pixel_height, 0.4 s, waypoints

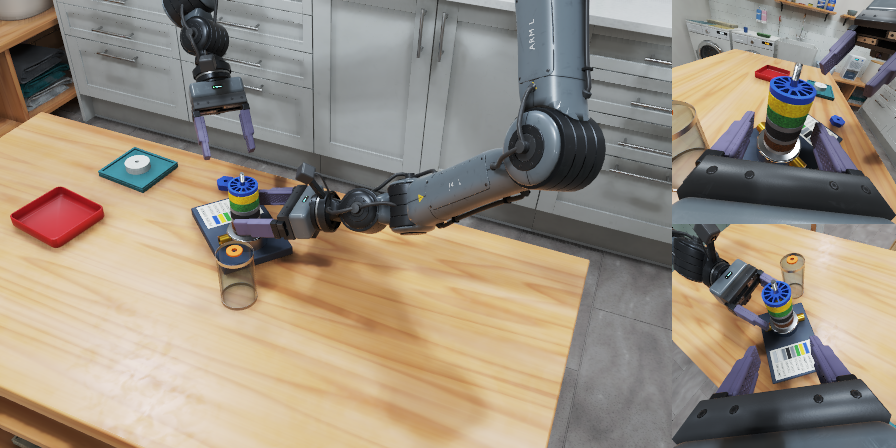R -186 661 1040, 23 71 -67, -94 0 -33, 70. L -136 723 933, -92 25 31, 32 0 95, 79. Base. Camera 809, 1 63 78, 100 -1 0

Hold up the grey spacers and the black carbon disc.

R228148147 L244209086500500500490 B500500500
